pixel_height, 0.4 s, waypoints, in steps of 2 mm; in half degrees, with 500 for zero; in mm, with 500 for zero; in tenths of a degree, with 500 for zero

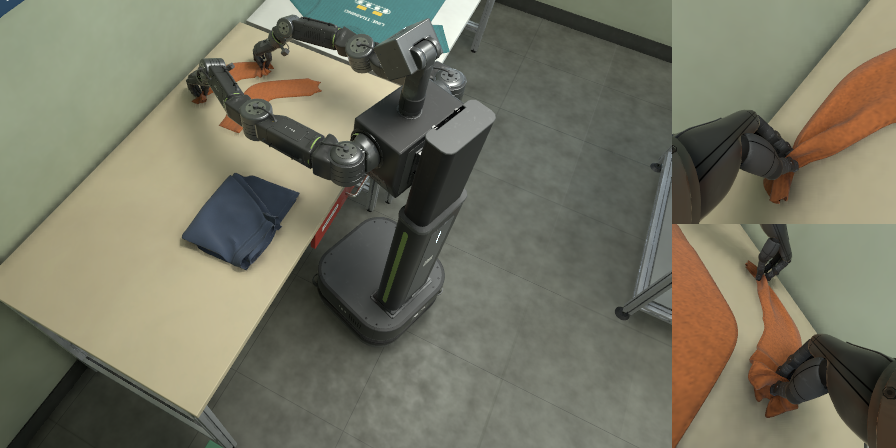R -205 1324 1466, -3 100 0, -100 -3 4, 0, tips 13 29 105, 18 41 105, 2 41 106, -10 39 103, -23 40 92. L -405 1324 1331, -3 100 2, 76 3 -65, 1, tips 13 -28 105, 18 -42 105, 5 -42 106, -11 -39 103, -23 -40 92. Base. Camera 2158, 4 86 52, 100 -5 0

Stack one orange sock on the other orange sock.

R265056445500498501500t505536481i497480490m503489495r500500500l500500500 L204081446500498499499t505463480i498520490m499511494r500500500l500500500 B500500500
